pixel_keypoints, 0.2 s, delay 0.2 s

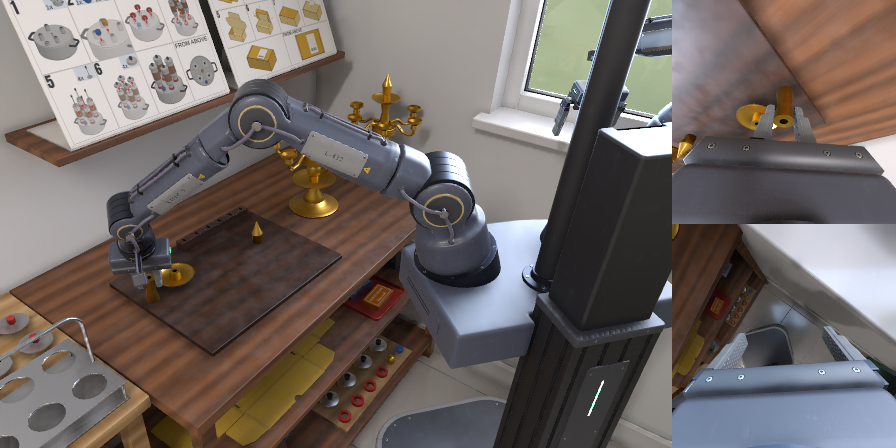R 577 -222 1284, -5 67 74, 100 -2 8, 110. L -393 121 1151, -10 60 79, -98 10 -20, 26. Base. Camera 799, 3 -84 -54

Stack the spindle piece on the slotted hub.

R763293500716359500769358500 L310509499315560501325559497 B500500500
